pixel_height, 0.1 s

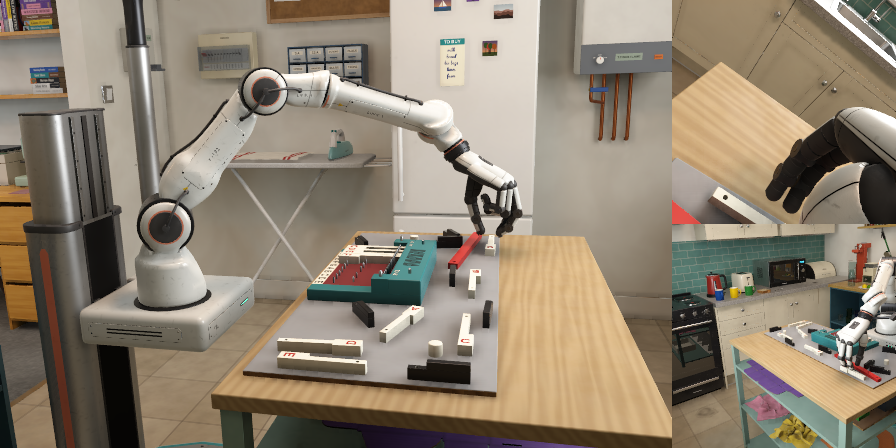R 362 371 1514, 0 100 0, 96 0 -28, 25, tips 21 43 177, 34 90 178, 9 89 178, -14 57 93, -30 55 84. Base. Camera 434, -1 22 97, 100 3 0

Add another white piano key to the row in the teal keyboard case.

R490229055500499500499t500500500i500500500m500500500r500500500l500500500 B500500500
